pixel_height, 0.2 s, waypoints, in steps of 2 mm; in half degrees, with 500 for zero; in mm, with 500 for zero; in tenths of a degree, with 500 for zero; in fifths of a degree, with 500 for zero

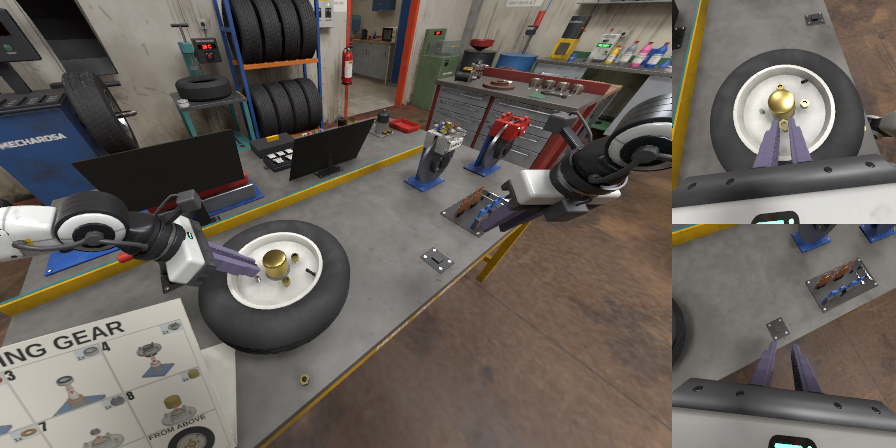R 339 325 346, 0 91 42, 100 0 0, 27. L -189 405 296, 45 83 33, 59 0 -81, 16. Base. Head 0 43. Camera 1365, 0 68 73, 100 0 0

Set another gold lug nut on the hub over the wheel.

R495224520 L250269474500499499484 B500500500
